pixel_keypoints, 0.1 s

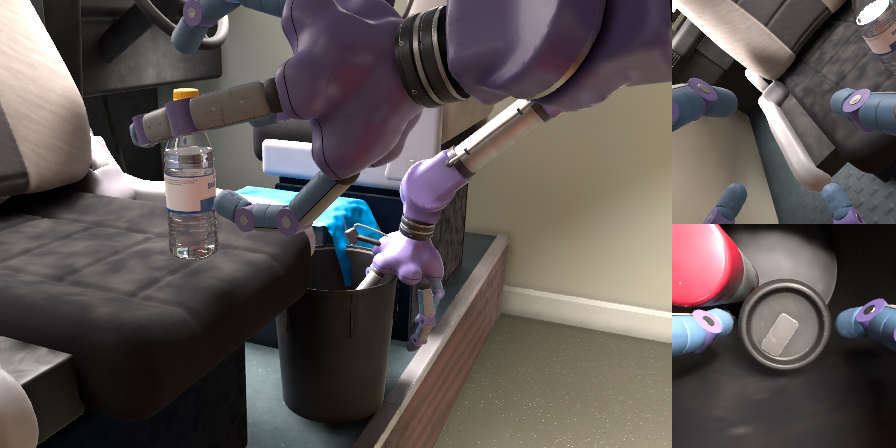R 103 181 1255, -20 91 36, 86 -2 52, 118, tips 0 -69 179, 69 0 179, 0 68 179, -68 0 179. L -97 -81 535, -83 12 55, 52 -23 83, 109, tips 0 65 179, 65 0 179, 0 -64 179, -65 0 179. Camera 713, 1 -95 -30

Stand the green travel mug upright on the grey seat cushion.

R570560499524653499586639501t500500500i500500500m500500500r500500500 L502293500429333503316359496t500501500i500500500m500500500r500499500
